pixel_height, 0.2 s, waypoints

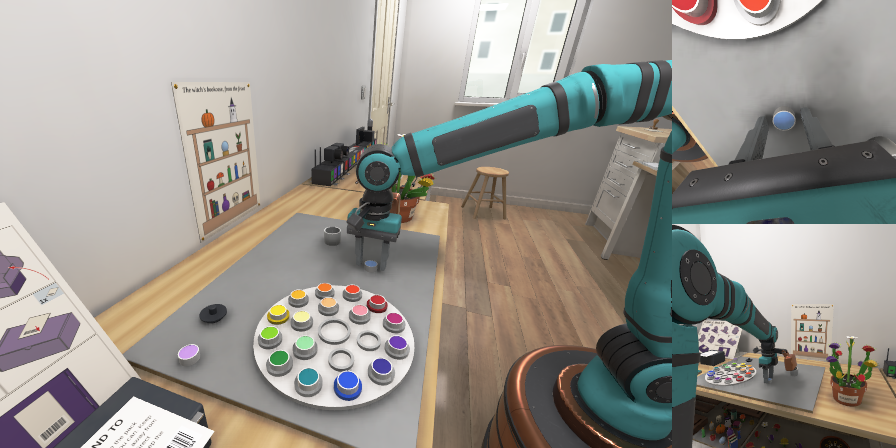R 90 384 625, 0 100 0, -93 0 36, 46. Camera 417, 1 42 91, 100 -2 0

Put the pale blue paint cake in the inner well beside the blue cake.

R370261033500500500460
